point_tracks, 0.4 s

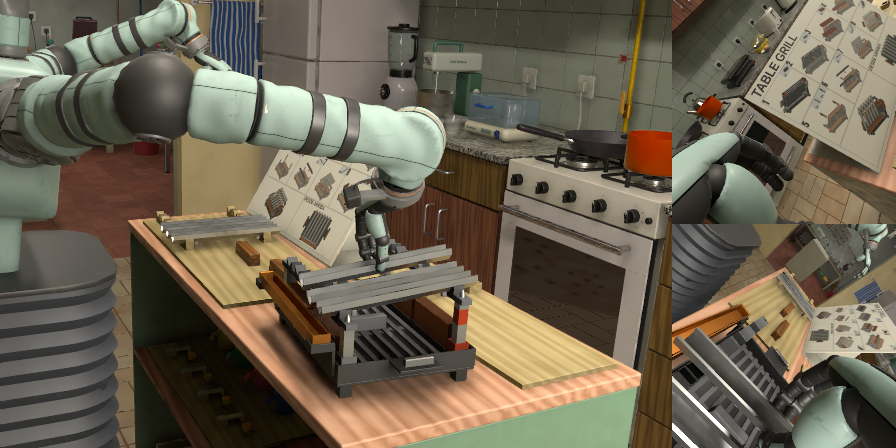R 53 49 1051, 6 95 31, -34 -27 90, 17, tips 13 25 104, 18 55 105, 3 55 105. L -264 -276 1788, -4 96 26, -100 -4 -3, 40, tips 13 -13 104, 18 -65 105, 3 -66 105. Base. Camera 1340, 4 -96 -27
0: (370.1, 172.7, 1.013)
1: (380.1, 264.8, 1.034)
2: (369.3, 255.9, 1.067)
3: (0.013, 0.025, 0.104)
4: (0.018, 0.055, 0.105)
5: (0.003, 0.055, 0.105)
10: (217.9, 45.9, 1.757)
11: (204.4, 99.8, 1.787)
12: (231.0, 100.9, 1.789)
13: (0.013, -0.013, 0.104)
14: (0.018, -0.065, 0.105)
15: (0.003, -0.066, 0.105)
base: (0.000, 0.000, 0.000)

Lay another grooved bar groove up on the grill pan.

0: (369.1, 180.4, 1.015)
1: (378.8, 271.8, 1.038)
2: (369.0, 263.4, 1.068)
3: (0.013, 0.026, 0.104)
4: (0.018, 0.054, 0.105)
5: (0.003, 0.054, 0.105)
